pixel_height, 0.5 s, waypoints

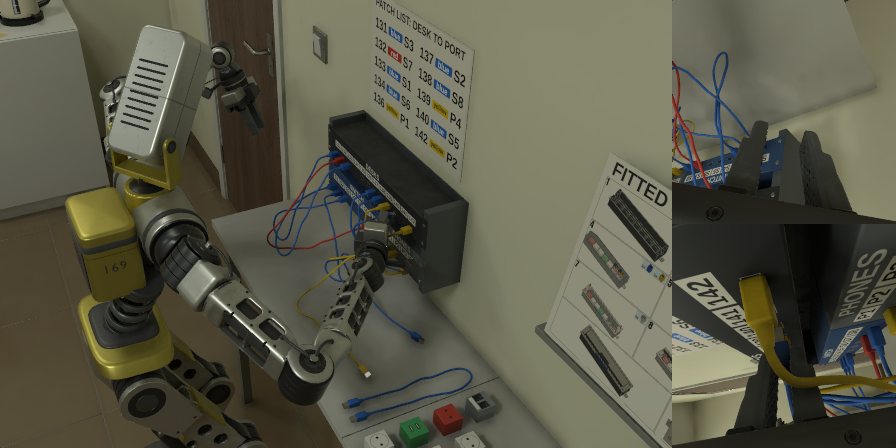R 103 971 1404, 22 1 97, -1 100 -1, 12. L -213 941 1799, 40 91 -14, 33 0 94, 28. Base. Camera 1245, 0 57 82, 100 0 0

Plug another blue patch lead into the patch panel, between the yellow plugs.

R386218275500500500489 L256126304 B500500500
